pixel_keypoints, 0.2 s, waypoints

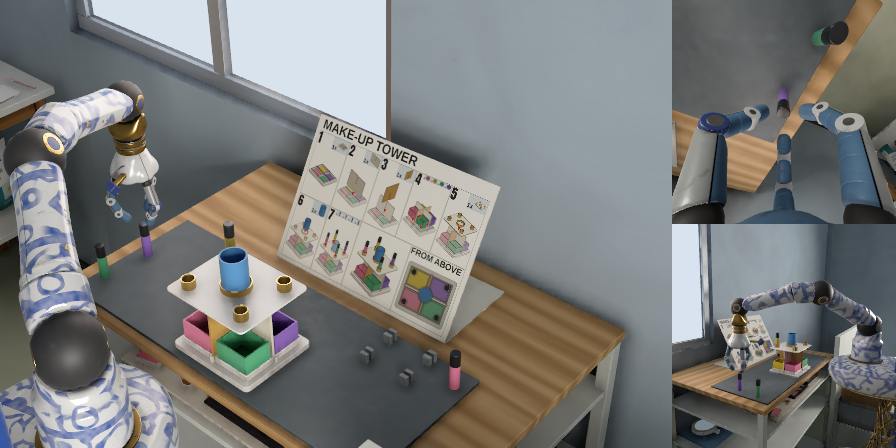R -384 -22 2147, 3 82 58, -68 -40 61, 40, tips 0 -28 147, 24 14 147, -24 14 146. Base. Camera 2119, -3 -82 -58

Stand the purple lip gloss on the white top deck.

R298410502314494503299479501t500505500i495497500m504498500 B500500500
